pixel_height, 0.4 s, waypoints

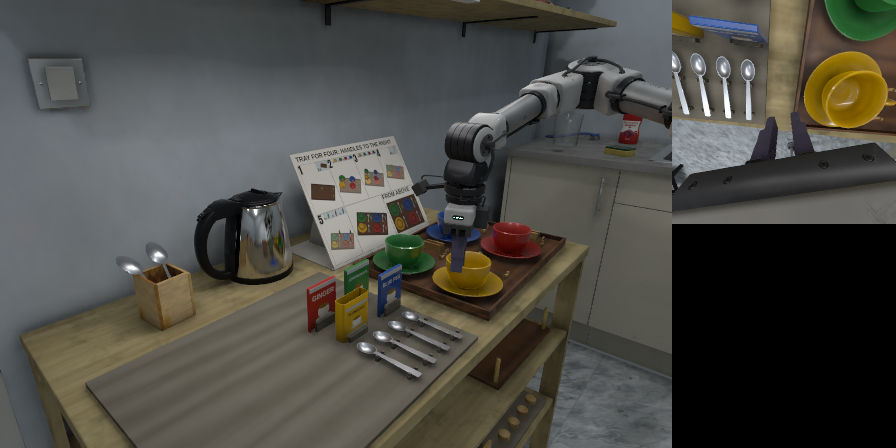R 224 343 738, 0 100 1, 39 -1 92, 20. Base. Camera 461, 0 34 94, 100 1 0

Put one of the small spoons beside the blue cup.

R455303075499537500500 B500500500
